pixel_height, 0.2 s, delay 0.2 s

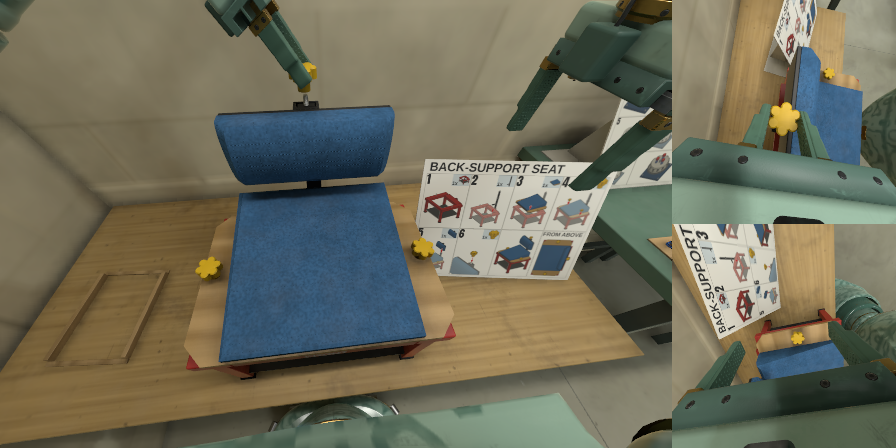R 259 158 247, -1 100 2, 12 2 -99, 110. L -47 114 365, 56 83 2, 3 0 -100, 35. Base. Camera 568, 0 78 62, 100 0 0

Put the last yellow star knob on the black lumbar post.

R548145410 L302079442500500500490 B500500500
